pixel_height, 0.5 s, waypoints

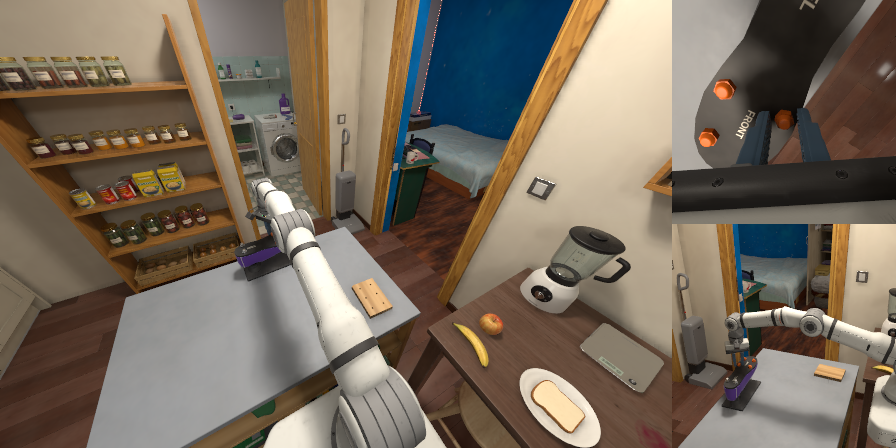R -282 640 768, 0 100 0, -90 0 44, 25. Base. Camera 791, 0 61 79, 100 0 0

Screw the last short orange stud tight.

R272232152500488500475 B500500500
